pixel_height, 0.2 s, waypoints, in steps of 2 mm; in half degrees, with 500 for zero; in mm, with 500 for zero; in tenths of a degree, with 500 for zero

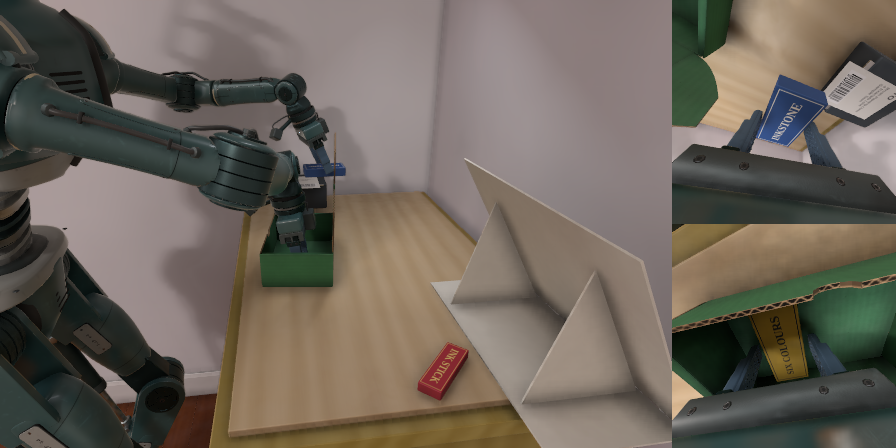R -72 426 804, 17 99 -1, 0 1 100, 65. L -31 291 1090, 37 92 12, -32 1 95, 59. Base. Camera 1237, 0 39 92, 100 0 0

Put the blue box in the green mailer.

R298243427500501500500 L311167473500500500498 B500500500
